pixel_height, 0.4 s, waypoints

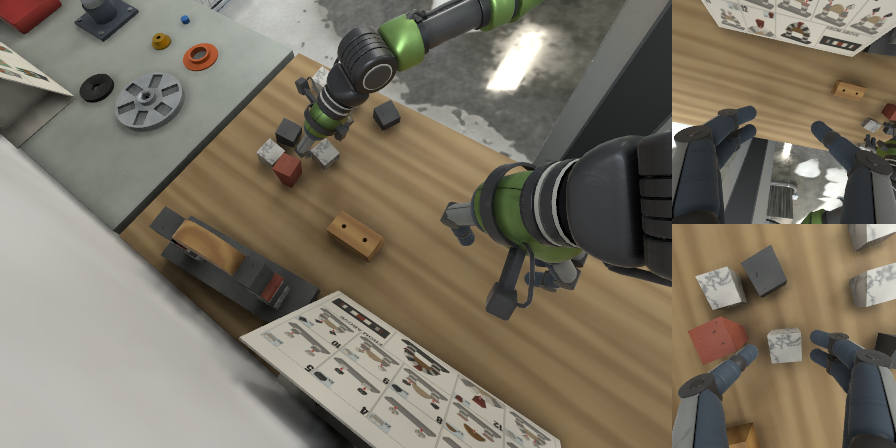R -115 671 491, -23 94 25, 74 1 67, 57, tips 0 -38 146, 12 37 146, -12 37 147. L 124 418 147, 7 99 9, -86 1 50, 60, tips 0 39 145, 12 -38 146, -12 -38 147. Base. Camera 739, -12 91 41, 99 13 0

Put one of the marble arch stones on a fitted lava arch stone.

R324151029500500499497t500501500i500499500m500499500 L501251321500500500499t500500500i500500500m500500500 B500500500
